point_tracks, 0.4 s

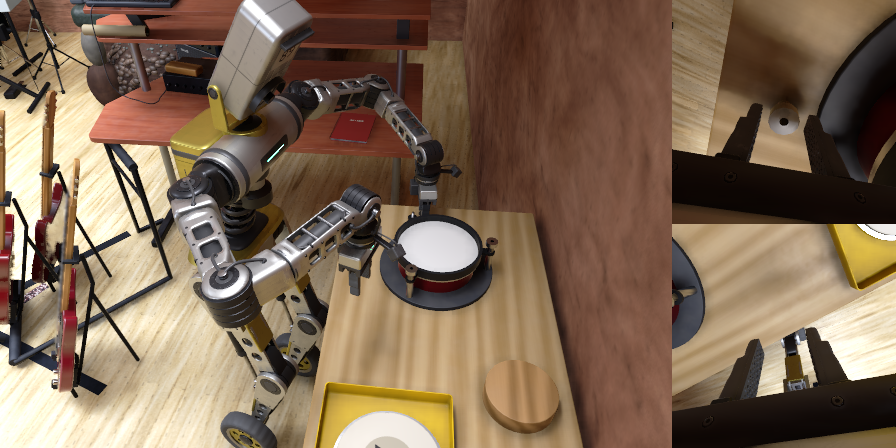R 51 120 1132, 3 75 66, -43 61 -67, 44. L 256 -33 1578, 3 75 66, -1 66 -75, 44. Base. Camera 1060, -3 -75 -66
0: (359.6, 238.1, 1.053)
1: (365.4, 269.8, 1.154)
2: (353.3, 290.4, 1.111)
10: (425.9, 178.8, 1.498)
11: (423.8, 218.9, 1.554)
12: (421.4, 204.8, 1.602)
base: (0.000, 0.000, 0.000)

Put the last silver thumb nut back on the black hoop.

10: (425.8, 179.8, 1.501)
11: (423.1, 216.9, 1.566)
12: (421.8, 208.5, 1.594)
